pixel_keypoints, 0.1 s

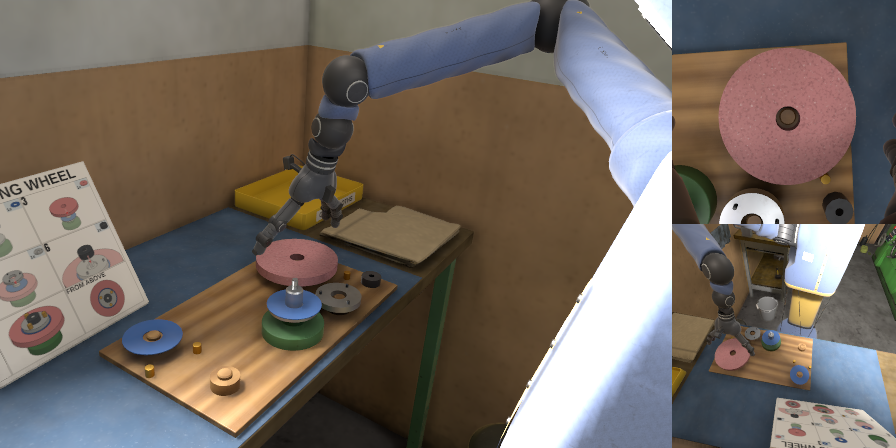R -83 23 1184, -29 77 57, 64 -28 71, 152, tips 0 -111 164, 15 109 166, -15 109 165. Base. Camera 632, 7 -91 -42

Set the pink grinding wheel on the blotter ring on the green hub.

R474454504428535511488503503t500500500i500501500m500501500 B500500500
